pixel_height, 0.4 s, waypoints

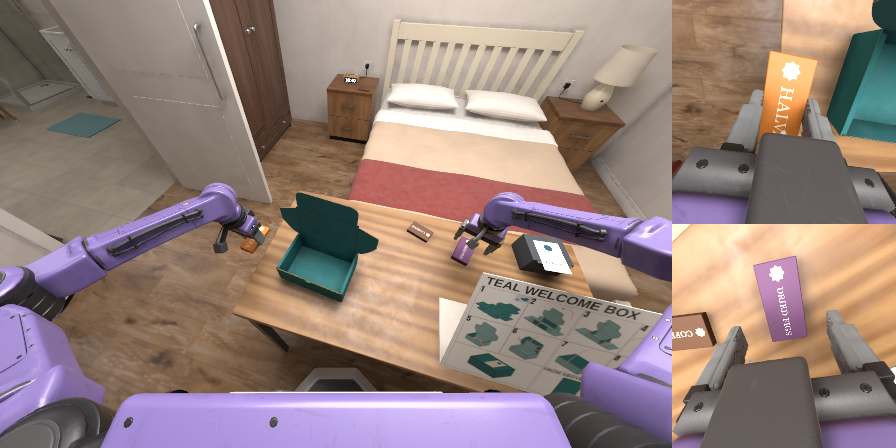R 458 632 414, 13 98 16, 79 -1 -62, 89. L -262 589 407, 8 98 19, 92 0 -38, 44. Base. Head 0 52. Camera 716, 0 79 62, 100 0 0

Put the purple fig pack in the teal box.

R464249019501499500500 L253236127500500500496 B500500500 E500500
